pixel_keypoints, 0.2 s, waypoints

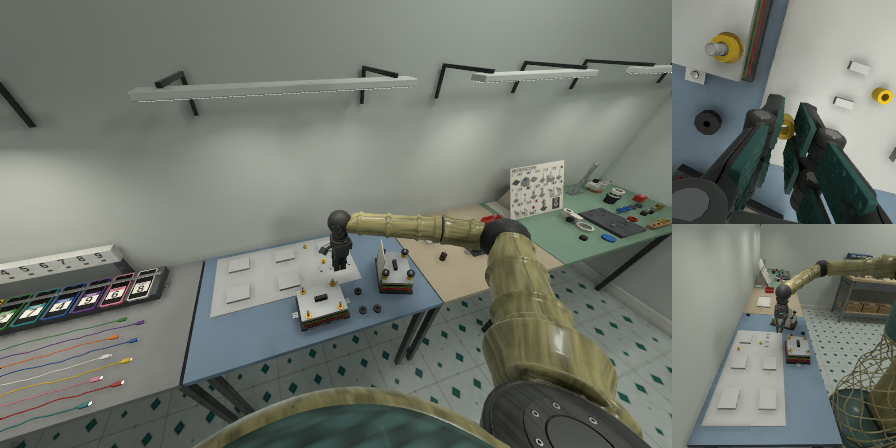R 12 170 935, 0 77 64, -29 -61 73, 12. Base. Camera 831, 0 -77 -64

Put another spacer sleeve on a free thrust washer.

R493529458494563466493558457 B500500500
